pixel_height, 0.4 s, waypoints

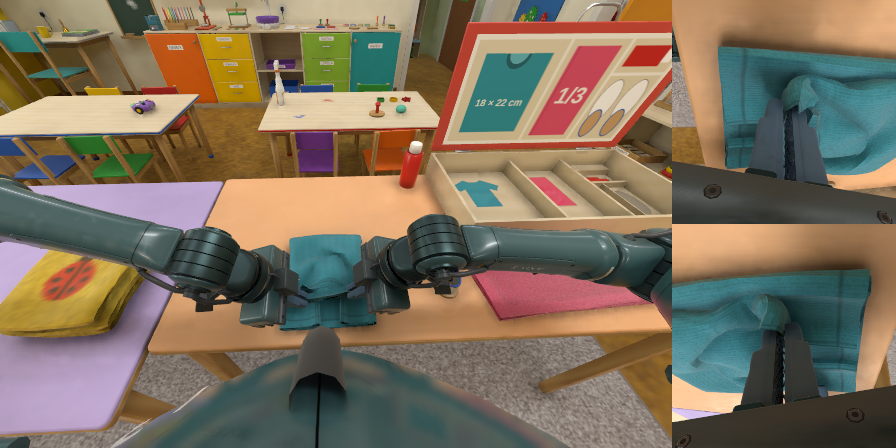R 35 412 233, -42 88 20, 5 25 -97, 4. L -66 412 216, 40 89 23, -4 -23 97, 4. Base. Head -3 45. Camera 447, 0 71 71, 100 0 0

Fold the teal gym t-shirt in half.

R354291041494499500522 L299299042495499500521 E501500
